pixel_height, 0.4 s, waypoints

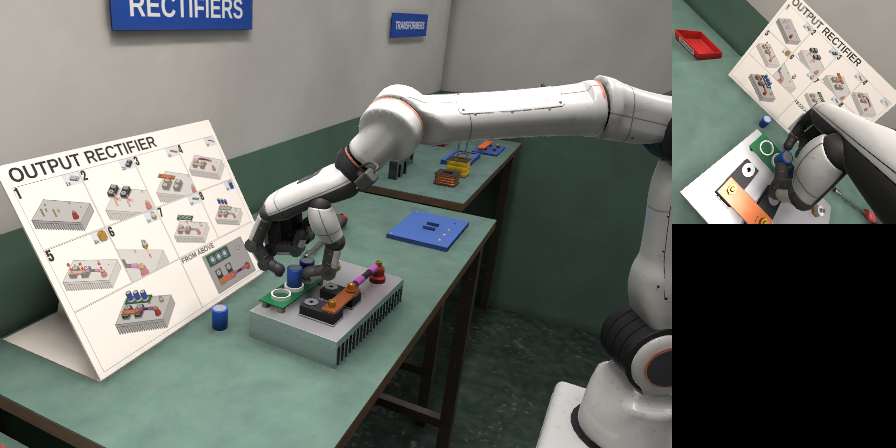R -42 402 800, 0 100 0, -97 0 25, 14, tips 25 41 154, 24 92 156, 9 61 100, -14 58 86, -31 56 78. Base. Camera 476, 2 36 93, 100 -6 0

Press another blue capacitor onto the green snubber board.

R293273081500500501499t500500500i500499500m500500505r500500506l501500506 B500500500
